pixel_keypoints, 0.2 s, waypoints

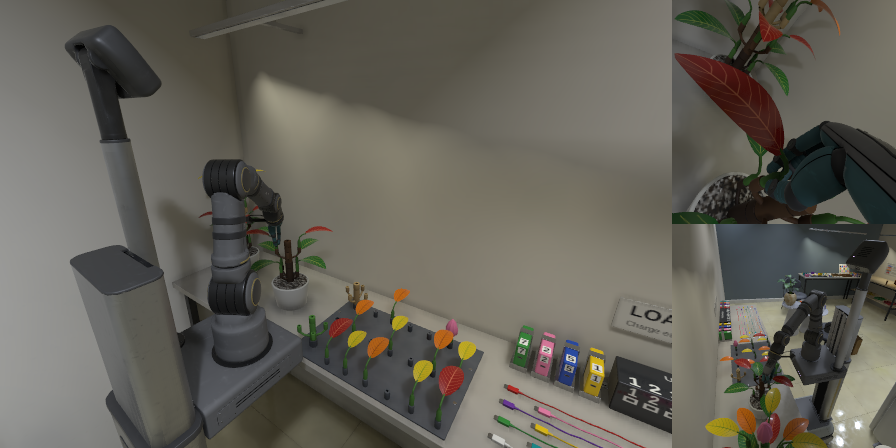R -223 70 1176, 2 94 34, 0 -34 94, 4, tips 13 29 104, 21 45 105, 5 46 105. Base. Camera 715, -2 -94 -34

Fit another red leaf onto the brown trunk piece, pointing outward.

R437481500439527504440525495t500499500i500499500m500499500 B500500500
